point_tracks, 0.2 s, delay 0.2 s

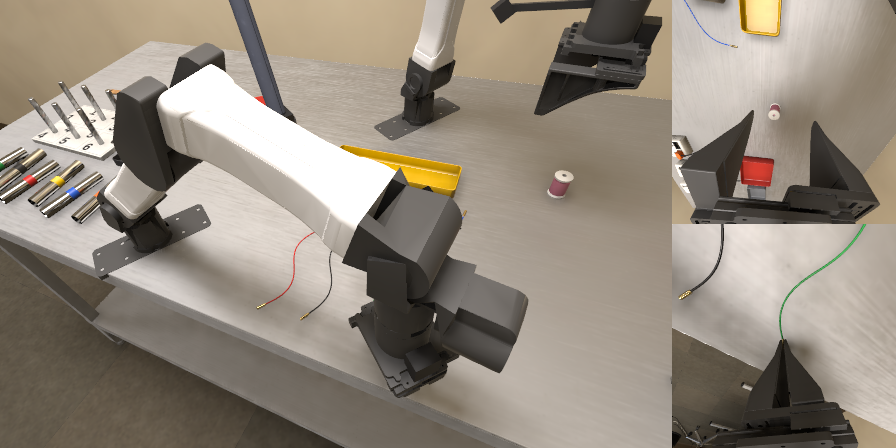R 60 146 493, 9 67 74, 91 -35 21, 2. L 313 -193 560, 7 68 73, 49 -66 57, 75. Camera 478, -9 -67 -74
0: (381.0, 284.7, 0.404)
1: (373.3, 338.0, 0.490)
2: (388.4, 331.0, 0.495)
10: (576.6, 5.2, 0.472)
11: (550.1, 79.7, 0.587)
12: (539.0, 109.5, 0.533)

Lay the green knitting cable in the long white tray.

0: (384.8, 281.3, 0.395)
1: (379.4, 337.0, 0.480)
2: (393.2, 330.5, 0.484)
10: (576.5, 5.3, 0.472)
11: (550.0, 79.8, 0.587)
12: (538.9, 109.6, 0.533)
